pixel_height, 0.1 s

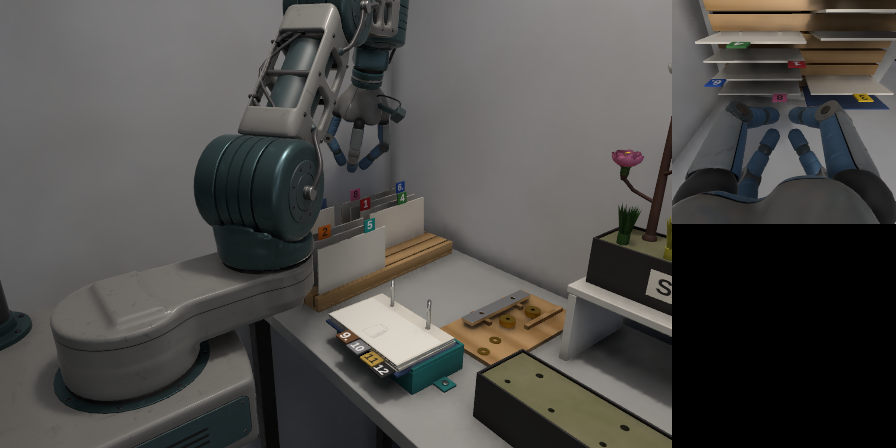R 29 269 1044, -16 97 19, -98 -18 8, 25, tips 0 -22 157, 22 0 157, 0 22 157, -22 0 157. Base. Camera 471, -1 37 93, 100 2 0

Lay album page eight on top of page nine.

R352159203500500500501t500499500i500500500m500500500r499500500 B508500500
